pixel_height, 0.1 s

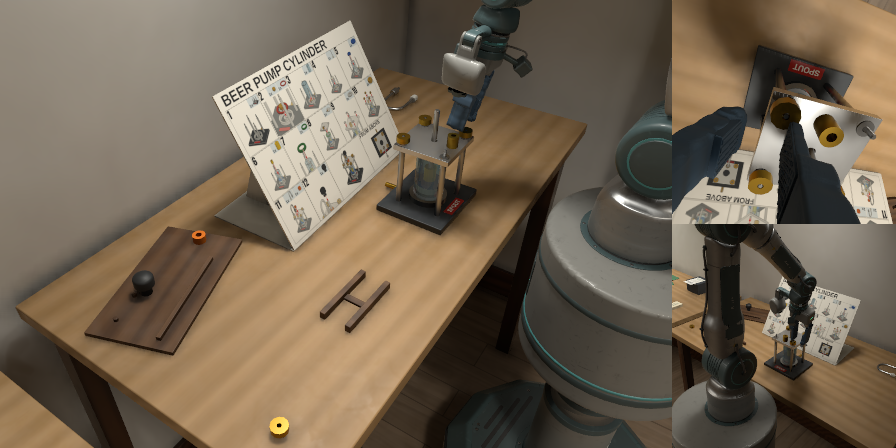R 222 522 958, -20 98 -2, -55 -13 -83, 32. Base. Camera 695, 0 62 78, 100 0 0

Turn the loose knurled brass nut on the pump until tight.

R458120176497500495500 B500500500
